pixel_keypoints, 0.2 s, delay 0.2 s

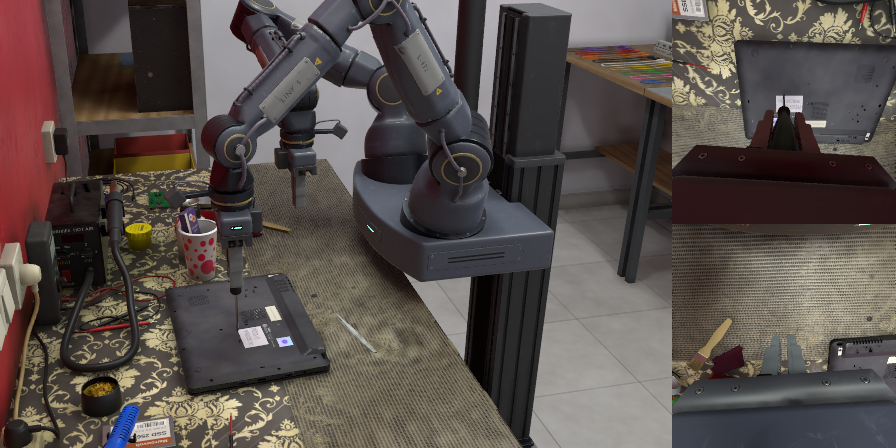R -76 -48 1637, 0 91 41, 30 39 -87, 8. L -162 81 1281, -1 91 40, -24 -40 89, 26. Base. Camera 747, 1 -91 -41

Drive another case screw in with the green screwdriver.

R461381500460459502464469498 L397476502399574493401583511 B500500500
